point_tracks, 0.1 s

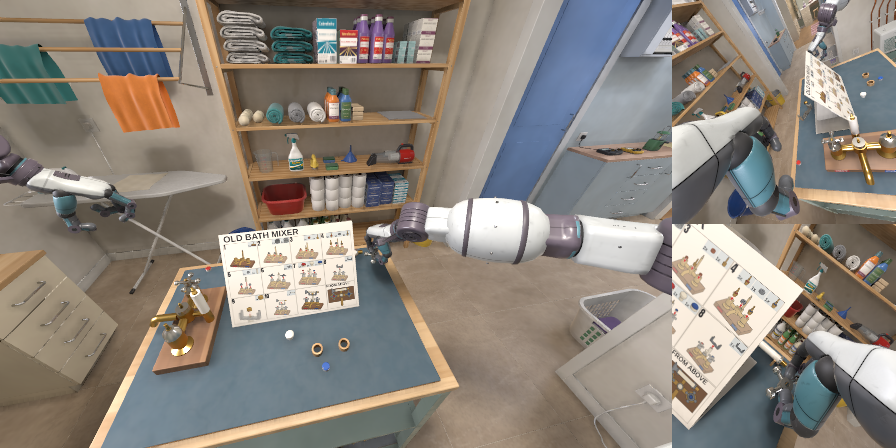R 142 116 798, 0 81 59, -38 -55 74, 6, tips 24 40 133, 26 78 135, 9 56 79. L -618 4 613, 0 81 58, -79 35 -50, 28, tips 24 -25 134, 25 -92 135, 9 -54 93. Base. Camera 707, 0 -81 -59
0: (378.7, 228.9, 0.727)
1: (376.7, 258.0, 0.788)
2: (373.0, 253.2, 0.807)
3: (0.024, 0.040, 0.133)
4: (0.026, 0.078, 0.135)
5: (0.009, 0.056, 0.079)
10: (80.4, 184.4, 0.543)
11: (97.7, 227.6, 0.601)
12: (120.4, 221.3, 0.625)
13: (0.024, -0.025, 0.134)
14: (0.025, -0.092, 0.135)
15: (0.009, -0.054, 0.093)
base: (0.000, 0.000, 0.000)

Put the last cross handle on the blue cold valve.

0: (380.8, 213.7, 0.693)
1: (378.4, 244.7, 0.757)
2: (374.8, 241.3, 0.771)
3: (0.025, 0.046, 0.130)
4: (0.028, 0.071, 0.132)
5: (0.009, 0.055, 0.079)
10: (80.2, 184.2, 0.543)
11: (97.5, 227.4, 0.601)
12: (120.2, 221.2, 0.625)
13: (0.024, -0.024, 0.133)
14: (0.024, -0.092, 0.135)
